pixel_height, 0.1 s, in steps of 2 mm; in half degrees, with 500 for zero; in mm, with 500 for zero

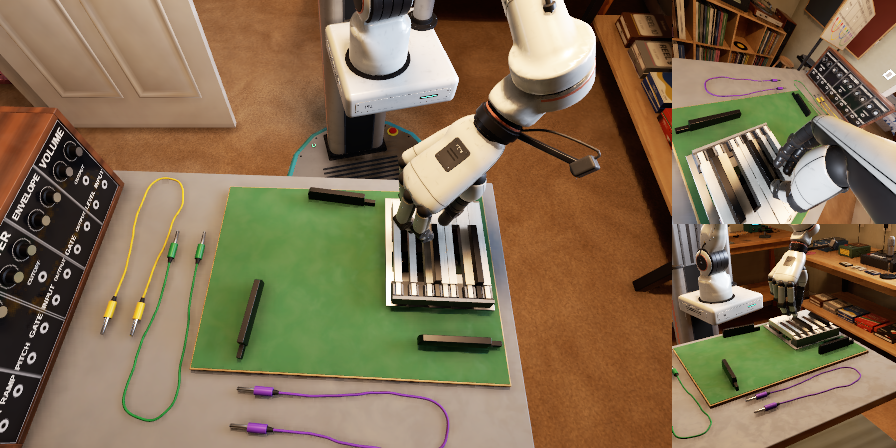R 154 587 320, 8 100 4, -91 9 -41, 18, tips 21 47 177, 34 86 178, 9 86 178, -14 57 94, -30 55 85. Camera 1545, -2 88 48, 100 3 0

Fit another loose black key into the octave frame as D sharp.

R405208479497468503498t500500500i500500500m500499500r500500500l500500500
